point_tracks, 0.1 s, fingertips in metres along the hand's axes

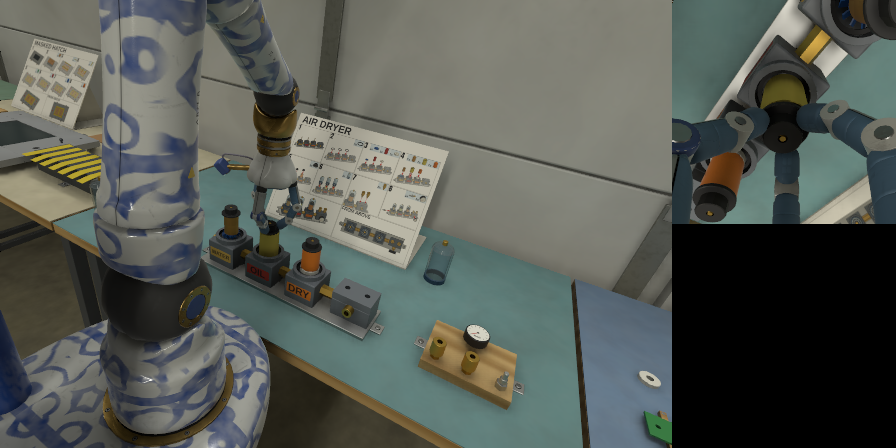R -132 -2 741, -13 86 49, 34 -42 84, 24, tips 0 -20 145, 19 8 146, -16 12 146. Base. Camera 510, 13 -87 -48
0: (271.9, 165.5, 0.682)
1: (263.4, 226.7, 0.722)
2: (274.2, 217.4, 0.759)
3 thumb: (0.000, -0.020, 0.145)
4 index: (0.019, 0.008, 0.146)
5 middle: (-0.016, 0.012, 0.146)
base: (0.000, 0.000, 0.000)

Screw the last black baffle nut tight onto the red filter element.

0: (271.9, 167.2, 0.683)
1: (264.3, 226.1, 0.731)
2: (273.6, 220.7, 0.753)
3 thumb: (0.000, -0.015, 0.144)
4 index: (0.010, 0.005, 0.142)
5 middle: (-0.009, 0.005, 0.142)
